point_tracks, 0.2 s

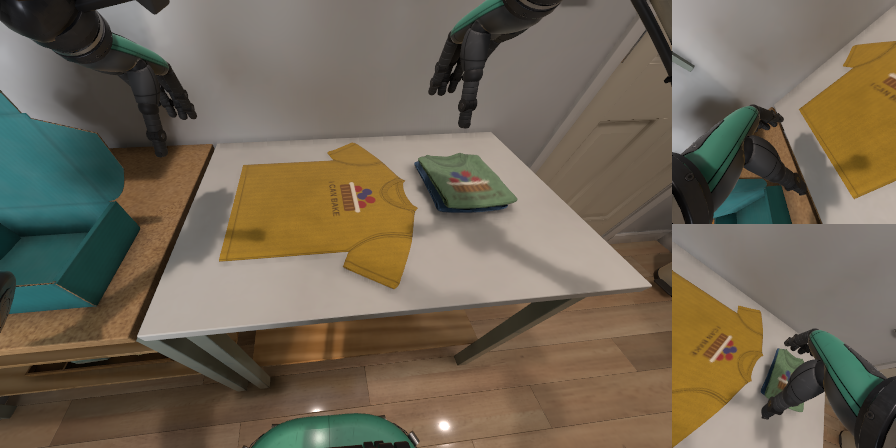R 176 -189 375, -1 66 75, -6 -75 66, 96, tips 15 -12 123, 21 106 124, 4 106 125, -13 107 122, -28 104 102. L -255 -152 386, -1 66 75, 6 75 -66, 96, tips 15 12 123, 21 -106 124, 4 -106 125, -13 -107 122, -28 -104 102. Base. Camera 421, 1 -66 -75
0: (485.7, -5.5, 0.286)
1: (464.3, 118.0, 0.337)
2: (435.9, 86.6, 0.414)
3: (0.015, -0.012, 0.123)
4: (0.021, 0.106, 0.124)
5: (0.004, 0.106, 0.125)
6: (-0.013, 0.107, 0.122)
7: (-0.028, 0.104, 0.102)
10: (126.9, 33.1, 0.296)
11: (159.2, 147.1, 0.347)
12: (186.7, 111.2, 0.424)
13: (0.015, 0.012, 0.123)
14: (0.021, -0.106, 0.124)
15: (0.004, -0.106, 0.125)
16: (-0.013, -0.107, 0.122)
17: (-0.028, -0.104, 0.102)
base: (0.000, 0.000, 0.000)

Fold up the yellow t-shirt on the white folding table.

0: (483.6, -6.0, 0.285)
1: (462.7, 117.8, 0.336)
2: (434.6, 86.4, 0.413)
10: (124.5, 33.7, 0.296)
11: (157.4, 147.6, 0.348)
12: (185.2, 111.6, 0.424)
base: (0.002, -0.015, 0.023)
